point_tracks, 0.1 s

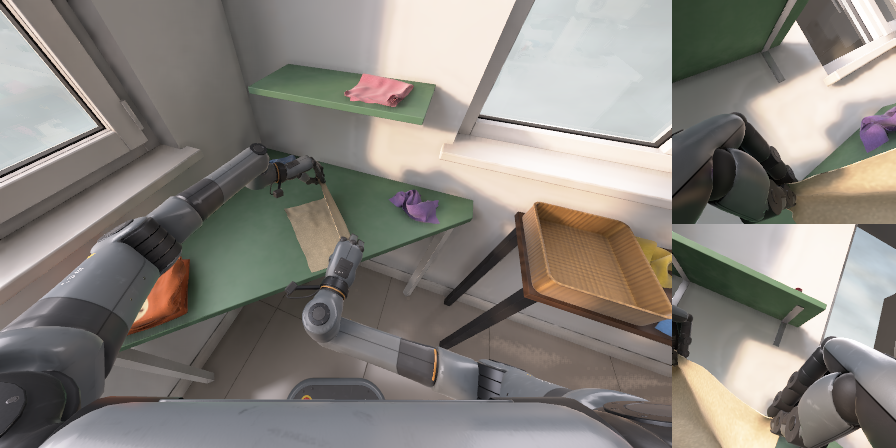R 27 50 615, 14 -26 96, 43 -85 -29, 0, tips 15 39 123, 23 47 124, 6 50 126, -13 47 121. L -53 -152 779, 56 33 76, -63 77 14, 0, tips 15 -42 123, 24 -49 125, 6 -50 126, -13 -48 121. Base. Head 0 50. Camera 1396, 0 -64 -77
0: (339.5, 259.2, 0.500)
1: (343.1, 244.0, 0.618)
2: (346.3, 238.0, 0.612)
3: (0.015, 0.039, 0.123)
4: (0.023, 0.047, 0.124)
5: (0.006, 0.050, 0.126)
6: (-0.013, 0.047, 0.121)
10: (295.8, 160.7, 0.688)
11: (318.0, 181.5, 0.781)
12: (321.6, 176.9, 0.778)
13: (0.015, -0.042, 0.123)
14: (0.024, -0.049, 0.125)
15: (0.006, -0.050, 0.126)
16: (-0.013, -0.048, 0.121)
base: (0.000, 0.000, 0.000)
head: (0.001, 0.881)

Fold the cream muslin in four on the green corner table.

0: (331.3, 265.0, 0.504)
1: (336.3, 249.0, 0.622)
2: (339.4, 243.0, 0.616)
3: (0.020, 0.068, 0.110)
4: (0.023, 0.032, 0.117)
5: (0.006, 0.038, 0.120)
6: (-0.013, 0.048, 0.121)
10: (289.7, 165.6, 0.693)
11: (312.6, 185.6, 0.785)
12: (316.1, 181.0, 0.782)
13: (0.020, -0.070, 0.110)
14: (0.022, -0.032, 0.116)
15: (0.006, -0.039, 0.120)
